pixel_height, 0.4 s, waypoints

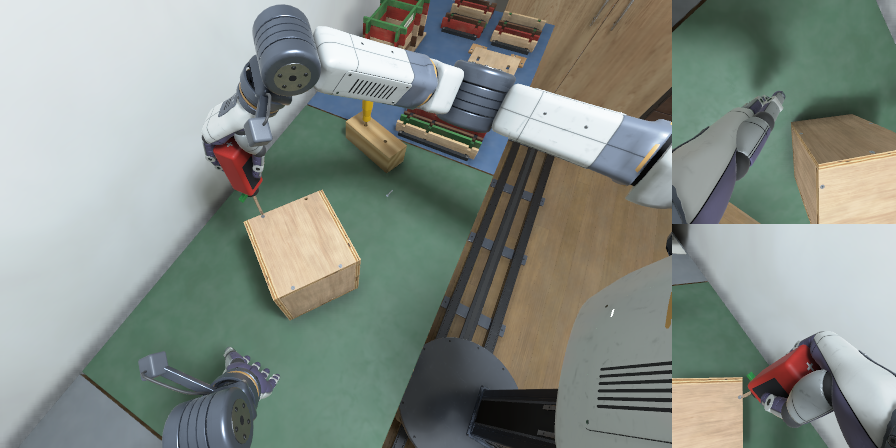R -172 421 338, -1 100 -1, -100 -1 9, 34, tips 24 24 124, 19 76 125, 3 70 125, -12 67 122, -27 69 109. L -136 574 98, 34 46 82, 40 -86 32, 29, tips 56 -104 74, 27 -143 97, 4 -153 102, -18 -145 97, -39 -120 88. Base. Camera 773, -3 88 47, 100 3 0

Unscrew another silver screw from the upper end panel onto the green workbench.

R245170340500500500485t500537485i501477494m501486495r500500500l500500500 L269328199500500500501i500500500m501500500r500500501l499497497 B500500500
